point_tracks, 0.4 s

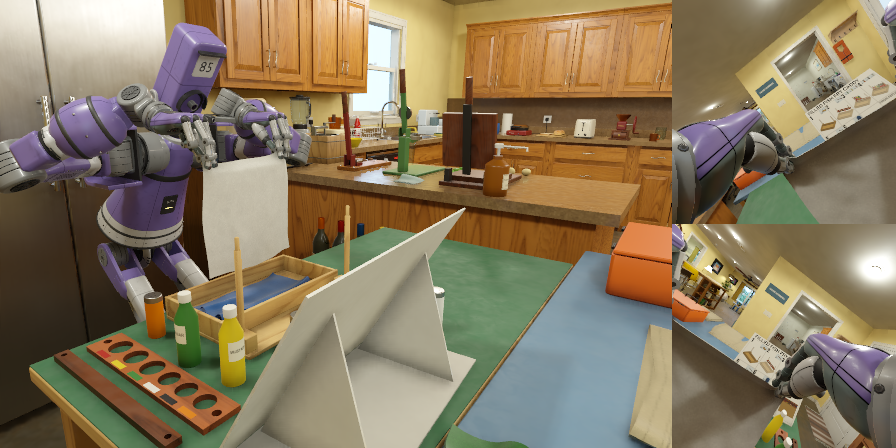R -251 -120 868, 44 90 -9, 68 -39 -62, 0, tips 14 41 126, 25 49 125, 7 51 127, -10 43 56. L -127 -163 1033, 43 90 -9, -68 39 62, 0, tips 15 -41 126, 24 -50 125, 8 -49 127, -10 -43 56. Base. Camera 424, 1 -97 -26
0: (182.0, 108.1, 0.879)
1: (204.2, 164.0, 0.875)
2: (209.4, 159.1, 0.862)
3: (0.014, 0.041, 0.126)
4: (0.025, 0.049, 0.125)
5: (0.007, 0.051, 0.127)
6: (-0.010, 0.043, 0.056)
10: (259.1, 108.1, 1.044)
11: (278.1, 155.1, 1.040)
12: (283.3, 150.9, 1.027)
13: (0.015, -0.041, 0.126)
14: (0.024, -0.050, 0.125)
15: (0.008, -0.049, 0.127)
16: (-0.010, -0.043, 0.056)
base: (0.000, 0.000, 0.000)

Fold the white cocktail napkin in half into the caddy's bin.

0: (182.0, 107.9, 0.880)
1: (204.1, 163.7, 0.875)
2: (209.3, 158.8, 0.863)
3: (0.016, 0.058, 0.120)
4: (0.022, 0.042, 0.122)
5: (0.006, 0.042, 0.122)
6: (-0.010, 0.042, 0.056)
10: (259.1, 108.0, 1.046)
11: (278.0, 154.9, 1.041)
12: (283.2, 150.7, 1.028)
13: (0.016, -0.058, 0.120)
14: (0.022, -0.042, 0.122)
15: (0.006, -0.040, 0.122)
base: (0.000, -0.014, -0.031)
